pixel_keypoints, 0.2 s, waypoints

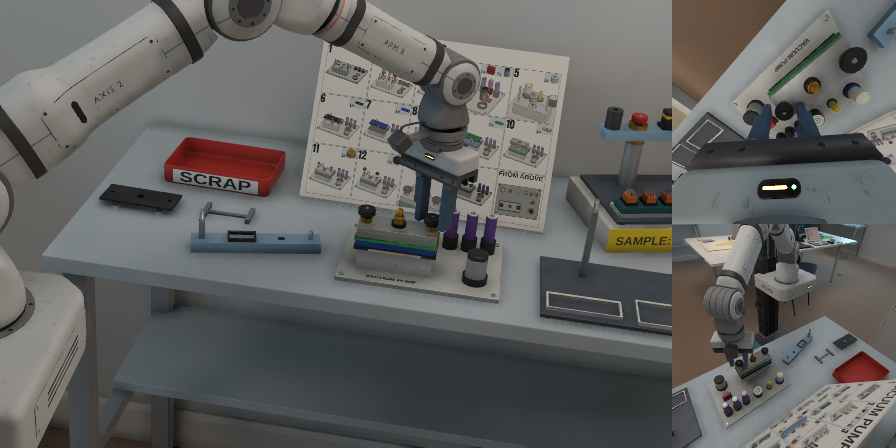R 146 -10 1686, -6 88 47, -71 -37 60, 35. Base. Camera 863, 7 -88 -46

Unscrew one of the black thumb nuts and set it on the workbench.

R605380500601501496590476504 B500500500
